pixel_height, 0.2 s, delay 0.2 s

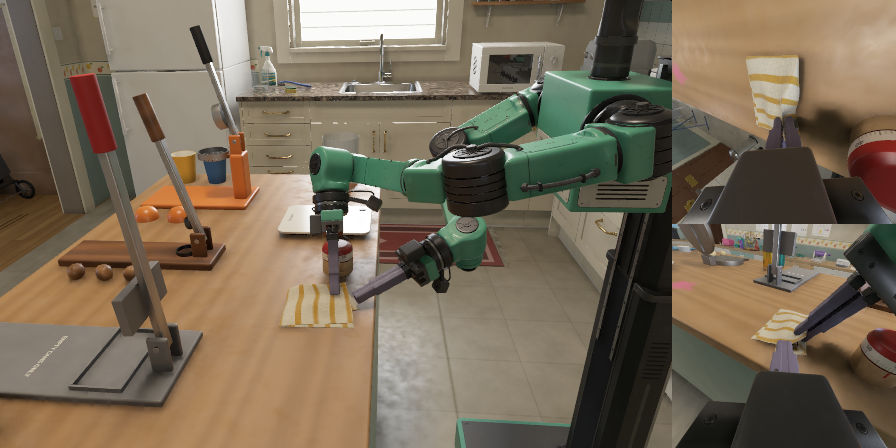R 33 463 729, -88 34 -32, -34 -1 94, 0. L -14 458 746, 2 85 -52, -3 53 85, 4. Camera 485, -1 41 91, 100 2 0

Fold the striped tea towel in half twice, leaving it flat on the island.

R359295021 L334287027500500500496
